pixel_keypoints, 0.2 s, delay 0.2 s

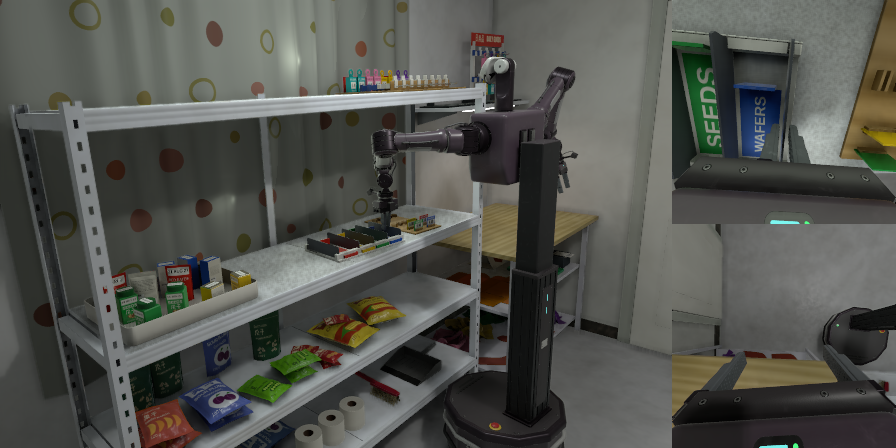R 1114 -175 2441, 30 95 9, -61 26 -74, 110. L 219 11 2194, 4 97 26, 77 -20 61, 13. Base. Camera 633, -5 -97 -26

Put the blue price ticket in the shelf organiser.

R719410500 L551448501556486503548488502 B500500500
